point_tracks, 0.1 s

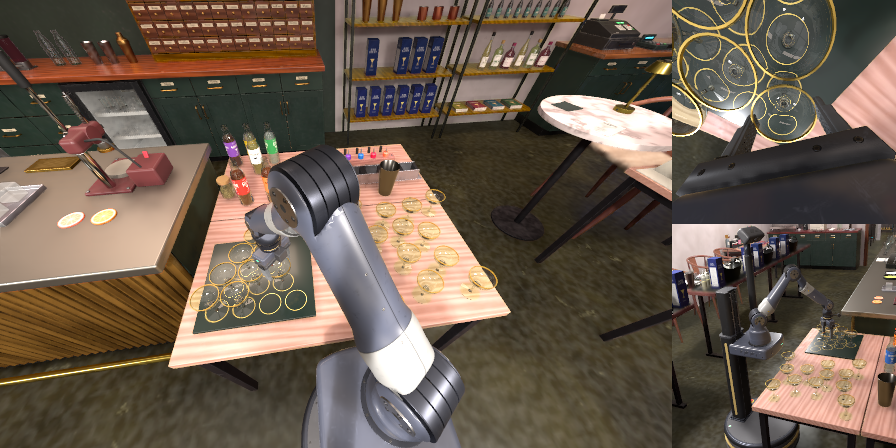R -191 140 762, 0 67 74, 52 -63 57, 80. Base. Head -7 48. Camera 777, 0 -67 -74
0: (269.5, 243.5, 0.673)
1: (266.6, 277.1, 0.734)
2: (286.8, 254.9, 0.791)
base: (0.000, 0.000, 0.000)
head: (-0.123, 0.837)

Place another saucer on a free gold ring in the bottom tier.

0: (270.0, 244.5, 0.676)
1: (267.3, 277.6, 0.737)
2: (286.9, 255.8, 0.793)
